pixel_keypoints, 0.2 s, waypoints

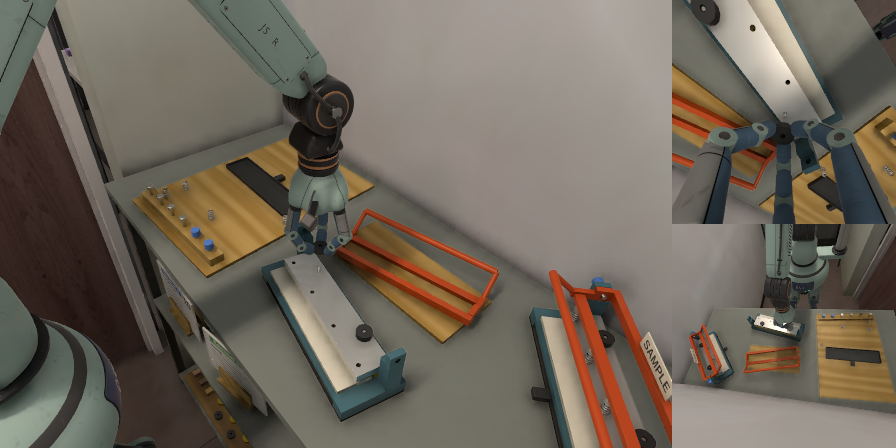R -27 33 753, -1 79 62, -80 -38 46, 19, tips 0 -19 146, 15 9 146, -15 8 146. Base. Camera 614, 3 -78 -63

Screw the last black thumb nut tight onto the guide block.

R481451513488543516477534507t500513494i487491493m513490492 B500500500
